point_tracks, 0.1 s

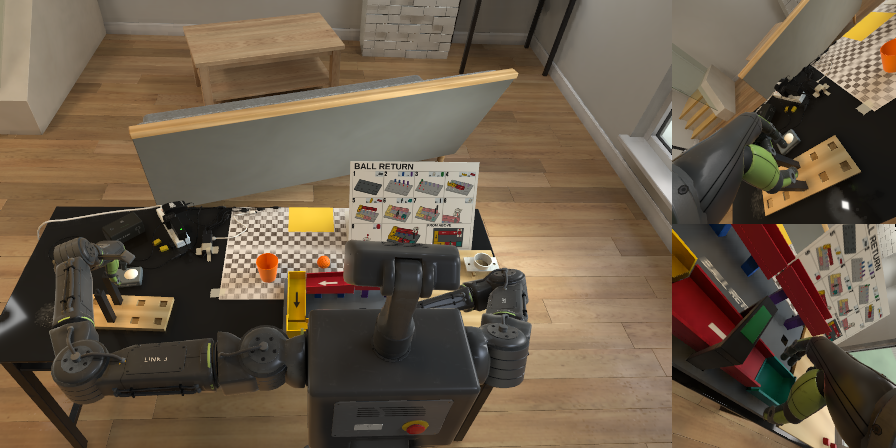R 178 294 1399, 29 68 67, -3 -69 72, 74, tips 15 1 125, 24 91 125, 6 89 125, -10 41 60, -22 40 54. L -556 128 1280, -4 69 72, 1 72 -69, 19, tips 15 -23 124, 15 -70 125, 7 -43 74, -10 -40 66, -22 -39 59. Base. Camera 1247, 5 -70 -71
0: (388.6, 302.5, 1.319)
1: (399.8, 341.4, 1.365)
2: (396.0, 313.2, 1.433)
3: (0.015, 0.001, 0.125)
4: (0.024, 0.091, 0.125)
5: (0.006, 0.089, 0.125)
6: (-0.010, 0.041, 0.060)
7: (-0.022, 0.040, 0.054)
10: (106.1, 241.5, 1.194)
11: (117.5, 278.5, 1.267)
12: (121.9, 266.6, 1.294)
13: (0.015, -0.023, 0.124)
14: (0.015, -0.070, 0.125)
15: (0.007, -0.043, 0.074)
16: (-0.010, -0.040, 0.066)
17: (-0.022, -0.039, 0.059)
base: (0.000, 0.000, 0.000)

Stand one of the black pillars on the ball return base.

0: (395.1, 293.9, 1.299)
1: (405.6, 333.6, 1.346)
2: (401.4, 305.8, 1.413)
3: (0.015, 0.003, 0.125)
5: (0.006, 0.091, 0.125)
6: (-0.010, 0.041, 0.063)
7: (-0.022, 0.040, 0.057)
10: (84.6, 245.7, 1.200)
11: (96.8, 282.3, 1.272)
12: (101.7, 270.4, 1.299)
14: (0.015, -0.071, 0.126)
